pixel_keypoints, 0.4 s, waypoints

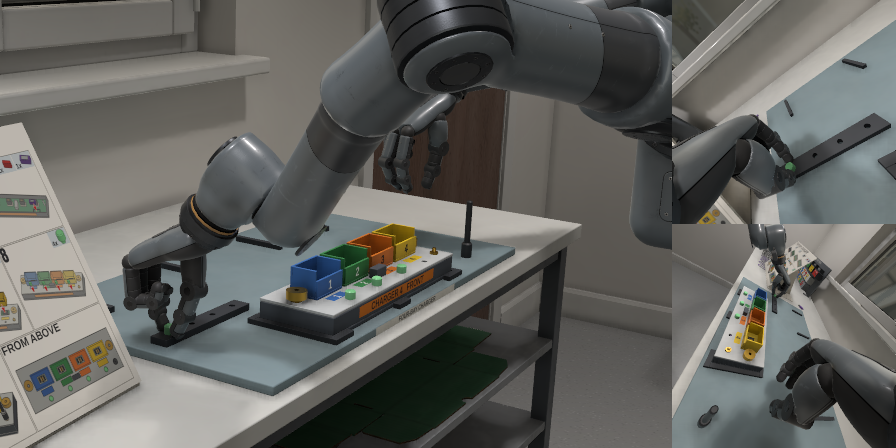R 117 -64 1646, -4 97 25, -83 11 -54, 26, tips 17 26 123, 25 68 125, 6 68 124, -13 40 67. L -191 112 1271, -6 95 29, 90 18 -40, 1, tips 17 -34 123, 24 -58 125, 6 -44 74, -13 -40 65. Base. Camera 476, 4 -97 -26

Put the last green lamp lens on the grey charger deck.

R583312500591431501565435499t500500500i500500500m500501500r500500500 L335479499339632499327627498t501491498i499508496m500500495r500500496 B500500500
